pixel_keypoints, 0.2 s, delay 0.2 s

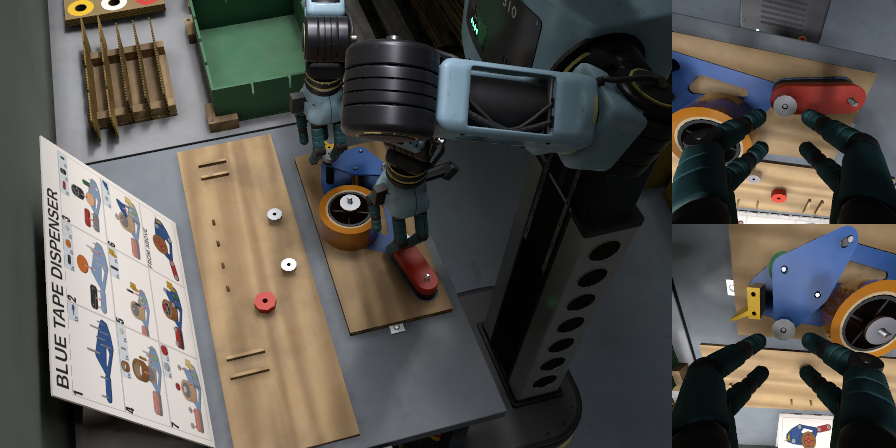R -29 -134 1300, -7 63 77, 35 74 -57, 32, tips 18 -24 131, 19 24 131, -19 24 131, -19 -24 131. L 93 13 1217, -6 63 77, 42 72 -55, 32, tips 18 24 131, 19 -24 131, -19 -24 131, -19 24 131. Base. Camera 1063, -1 -61 -79

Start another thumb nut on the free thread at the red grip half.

R486281482476347485488382482t500500500i500500500m500499500r500500500 L568417481564513483550481481t500500500i500500500m500500500r500500500 B500500500
